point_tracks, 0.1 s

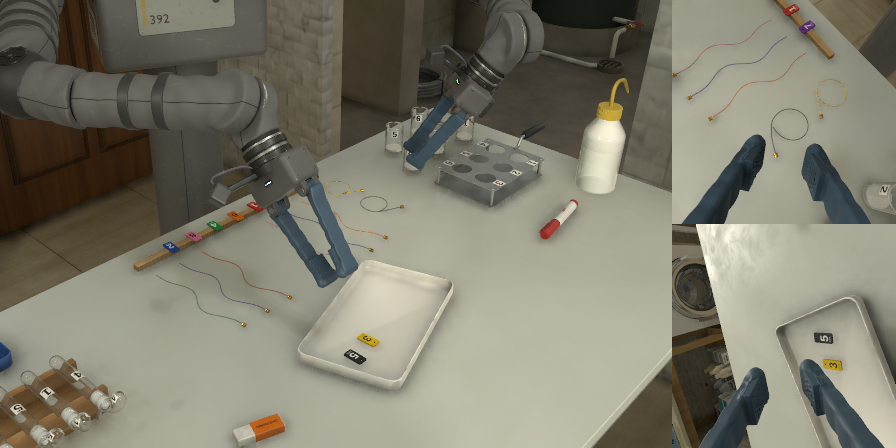R -2 59 1092, 50 87 0, -56 32 77, 30. L 139 -124 1434, -59 70 41, -3 -52 85, 35. Camera 753, 2 -85 -52
0: (288.1, 188.9, 1.092)
1: (344.4, 262.8, 1.072)
2: (323.2, 273.5, 1.111)
10: (460.5, 97.8, 1.385)
11: (413.7, 143.7, 1.458)
12: (417.3, 158.2, 1.411)

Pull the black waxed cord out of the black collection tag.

done
